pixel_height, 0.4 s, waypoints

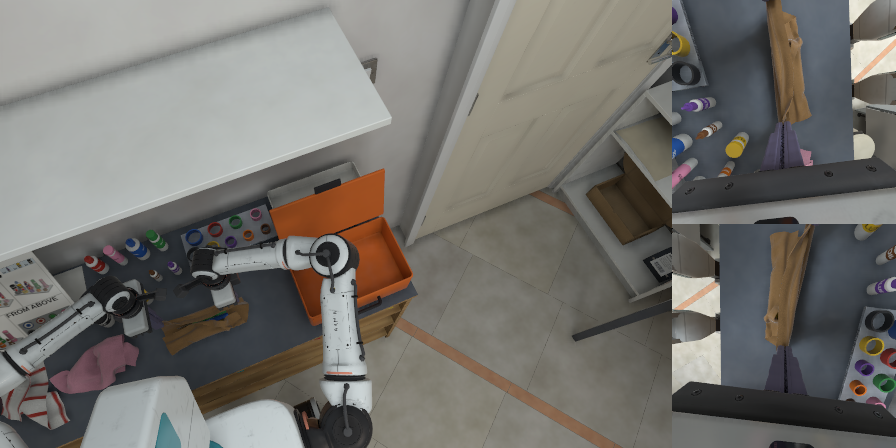R -287 1188 303, 2 100 -4, -36 5 93, 2. L -484 1187 236, 3 100 -5, 36 -5 -93, 3. Base. Camera 1281, 0 91 40, 100 1 0

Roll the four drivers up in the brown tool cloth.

R232296094500500500501 L156322094501500501501 B500500500
